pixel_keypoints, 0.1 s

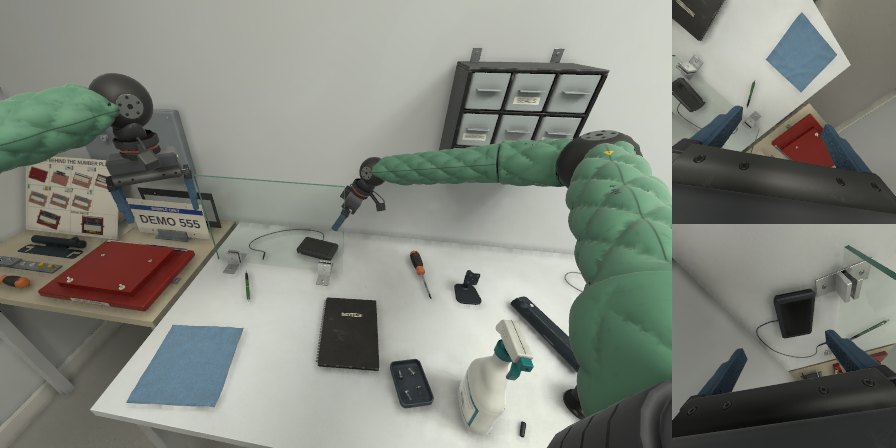R 17 -21 993, -47 66 59, -30 51 -81, 110. L -358 -30 598, 0 83 56, -90 24 -36, 110. Base. Camera 1431, 0 -83 -56

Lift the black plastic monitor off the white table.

R521463519507484517498514520 L306394499292488500361467499 B500500500
